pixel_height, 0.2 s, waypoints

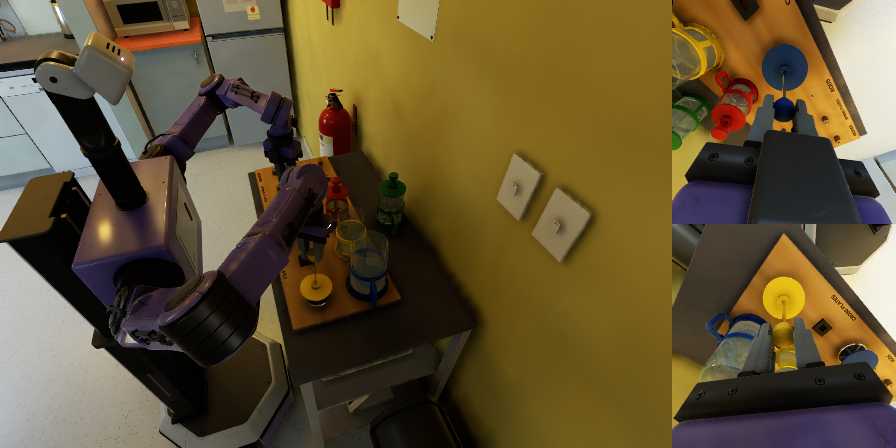R -76 631 542, 0 100 0, -93 0 36, 26. L -159 606 810, 0 100 0, -88 0 47, 26. Base. Camera 818, -2 70 71, 100 3 0

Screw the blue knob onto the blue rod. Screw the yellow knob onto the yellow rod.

R311253187500494500510 L286177213500615500496 B500500499
